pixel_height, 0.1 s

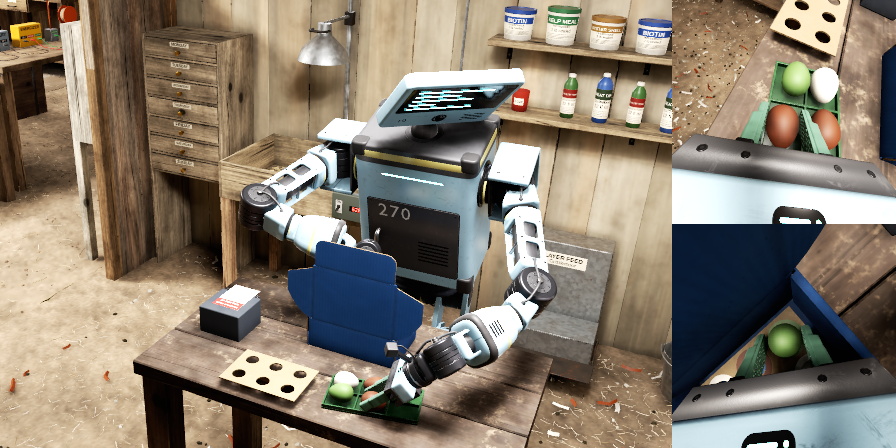R 35 988 1587, -36 89 -27, -59 0 81, 48. L 112 999 1315, -72 67 19, 25 0 97, 42. Base. Camera 1032, 2 40 91, 100 -4 0

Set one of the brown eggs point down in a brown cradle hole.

R334325047500500500500 L368396035500500500497 B500500500
